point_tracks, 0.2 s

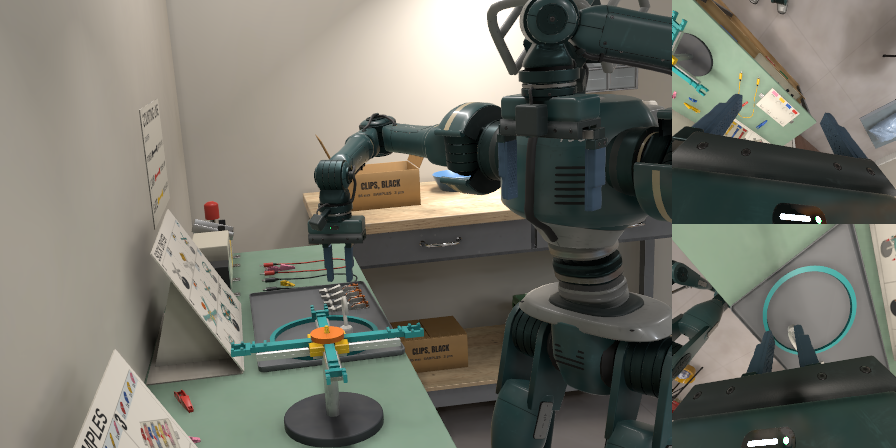R 8 105 1597, 6 97 24, -98 1 21, 28. L 262 -36 954, 7 97 23, 63 14 -76, 110. Base. Camera 1476, -7 -97 -23
0: (335.2, 217.3, 1.568)
1: (350.5, 274.1, 1.592)
2: (327.4, 274.1, 1.602)
10: (547.9, 94.7, 0.926)
11: (595.6, 199.5, 0.904)
12: (506.0, 187.9, 1.003)
base: (0.000, 0.000, 0.000)

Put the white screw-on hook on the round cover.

0: (337.7, 222.7, 1.621)
1: (352.6, 276.7, 1.650)
2: (329.8, 278.3, 1.650)
10: (547.8, 94.3, 0.926)
11: (595.5, 199.0, 0.904)
12: (506.0, 187.6, 1.003)
